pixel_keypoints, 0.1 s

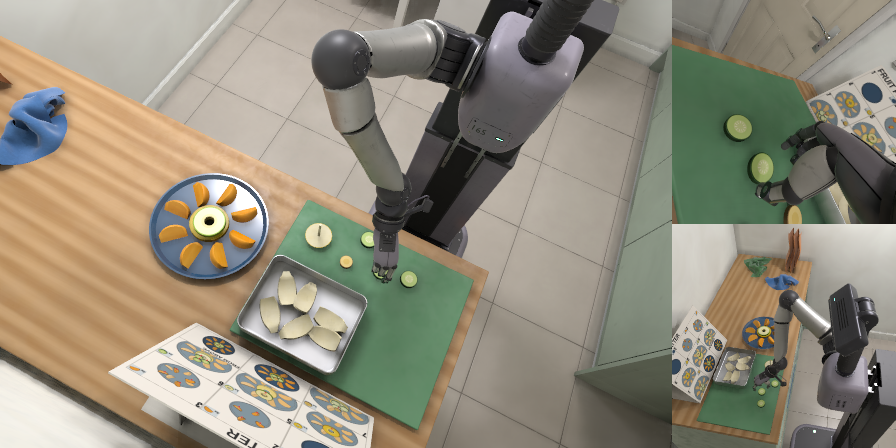R 107 94 1038, -10 44 89, -3 90 -44, 34, tips 12 7 104, 13 72 105, 5 37 63, -8 34 55. Base. Camera 1016, 10 -42 -90

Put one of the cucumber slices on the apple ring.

R556534518545550515546579518t500501500i500500500m500500500r500500500 B500500500
